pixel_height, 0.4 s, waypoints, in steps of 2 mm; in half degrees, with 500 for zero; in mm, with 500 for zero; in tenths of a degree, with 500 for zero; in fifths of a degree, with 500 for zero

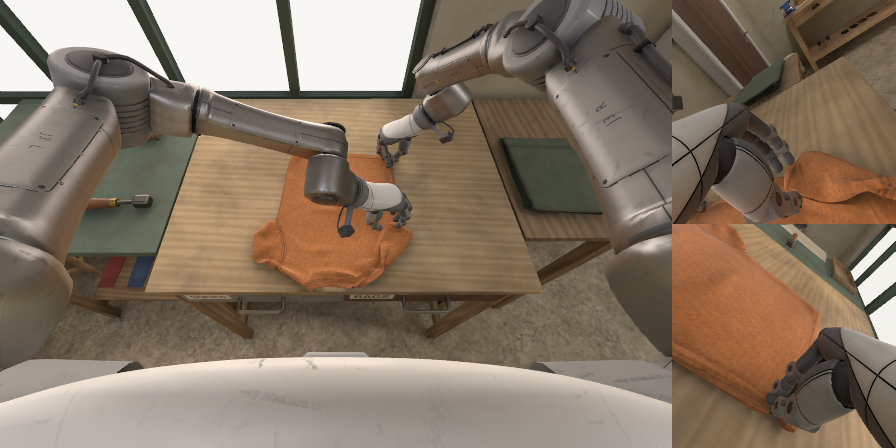R 156 625 584, 0 100 0, -100 0 8, 0, tips 18 45 134, 26 52 135, 5 51 135, -12 51 132. L 125 587 349, 17 99 3, -95 17 -26, 30, tips 15 -28 134, 25 -74 135, 6 -74 135, -12 -74 131. Base. Head 0 59. Camera 1446, 0 86 51, 100 0 0

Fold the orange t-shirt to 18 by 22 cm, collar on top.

R389160411500500500500t503527487i494484493m500493496r500500500 L384229415502511496499t500500500 B500500500
